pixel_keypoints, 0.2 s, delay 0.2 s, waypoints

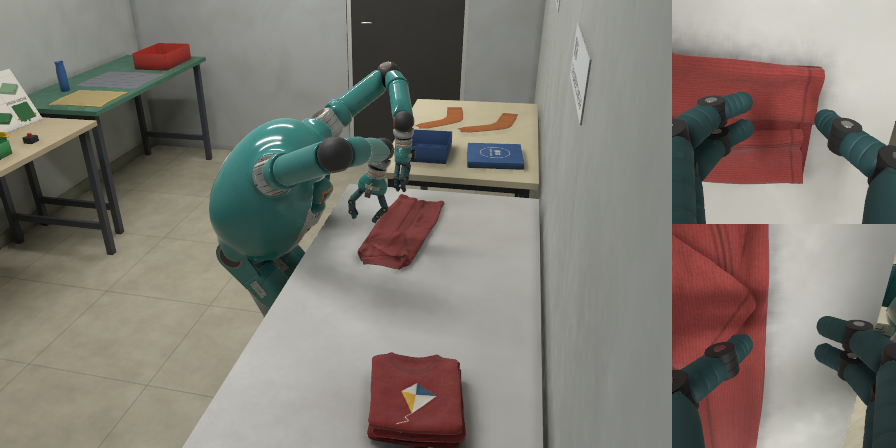R 93 -27 1987, -19 84 51, -96 -28 10, 47, tips 0 -32 145, 12 32 146, -12 31 147. L 243 -144 2243, 5 89 46, 37 -44 82, 46, tips 0 32 146, 12 -31 147, -12 -31 147. Base. Camera 997, -4 -89 -46

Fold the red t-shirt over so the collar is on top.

R549429498553482499530476494t500500500i500500501m500501500 L566393500568433502563445498t500500500i500500500m500500500 B500501500
